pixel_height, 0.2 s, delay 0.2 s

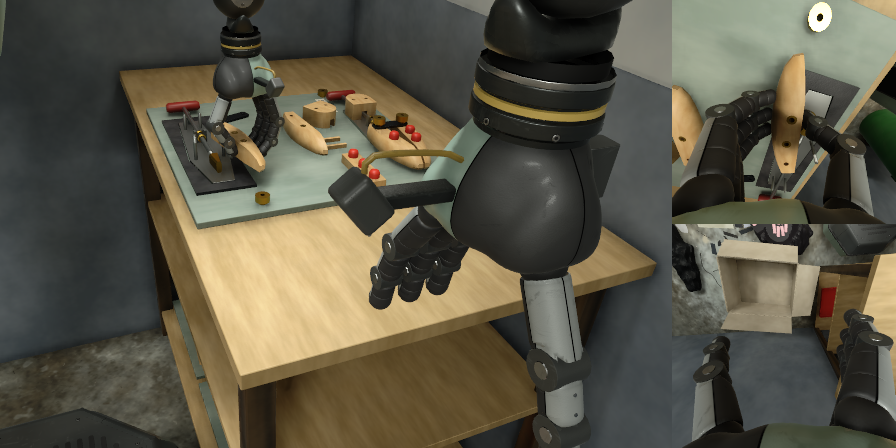R 97 247 259, 0 100 0, -41 0 91, 126, tips 0 -75 145, 23 74 147, 0 74 147, -23 74 147. L -121 402 876, 3 100 -1, -80 2 -59, 27, tips 0 25 144, 23 -17 146, 0 -20 146, -23 -20 147. Base. Camera 467, 3 53 85, 100 -6 0

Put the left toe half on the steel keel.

R472352220 L246144063500500500485t500467486i500519492m500521492r500522491 B500500500
